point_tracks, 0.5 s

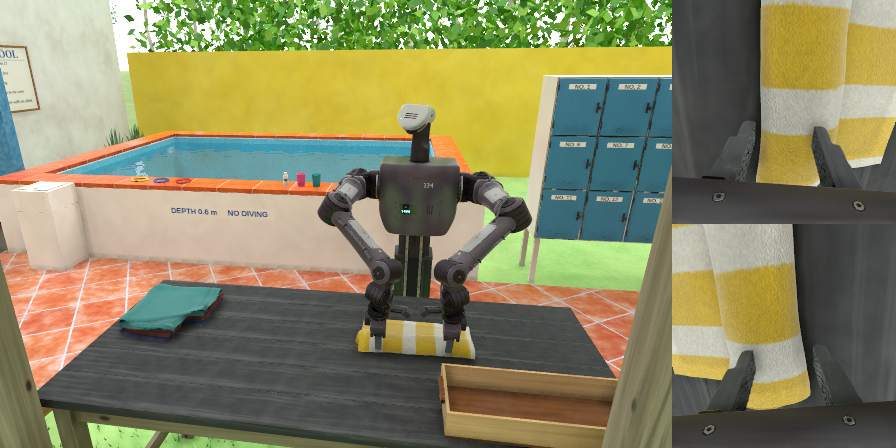R 140 372 1459, 6 79 61, -15 61 -78, 50. L 359 377 1438, 6 79 61, 14 -61 78, 49. Base. Camera 898, -1 -94 -34
0: (378.1, 312.7, 1.386)
1: (378.8, 328.8, 1.486)
2: (377.2, 346.4, 1.431)
10: (450.9, 316.0, 1.365)
11: (446.6, 332.3, 1.465)
12: (447.7, 349.9, 1.411)
base: (0.000, 0.000, 0.000)

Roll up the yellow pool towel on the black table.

0: (378.0, 320.4, 1.394)
1: (378.7, 335.5, 1.495)
2: (377.2, 353.3, 1.441)
10: (450.2, 323.6, 1.373)
11: (446.0, 339.0, 1.474)
12: (446.9, 356.8, 1.421)
